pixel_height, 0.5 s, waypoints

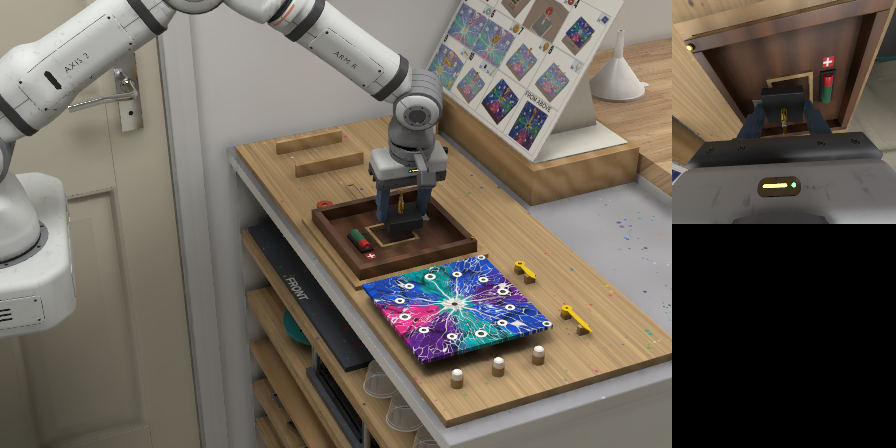R 85 884 1546, -9 96 25, -95 -1 -30, 55. Base. Camera 952, -1 51 86, 100 2 0

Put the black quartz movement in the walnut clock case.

R392217056500488500490
